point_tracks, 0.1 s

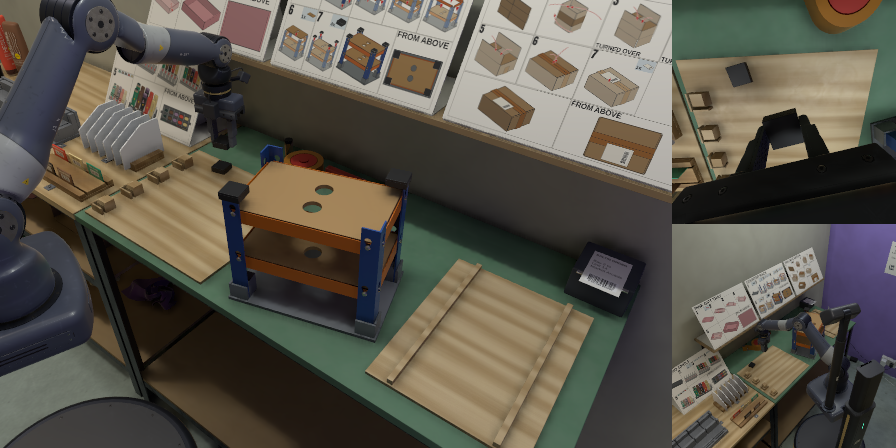R -278 -209 1328, -1 79 61, 92 24 -29, 40. Base. Camera 817, 2 -79 -62
0: (216.8, 93.2, 1.254)
1: (212.3, 136.3, 1.337)
2: (233.4, 141.1, 1.319)
base: (0.000, 0.000, 0.000)

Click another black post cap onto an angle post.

0: (223.7, 89.4, 1.209)
1: (225.6, 136.0, 1.285)
2: (233.3, 137.7, 1.279)
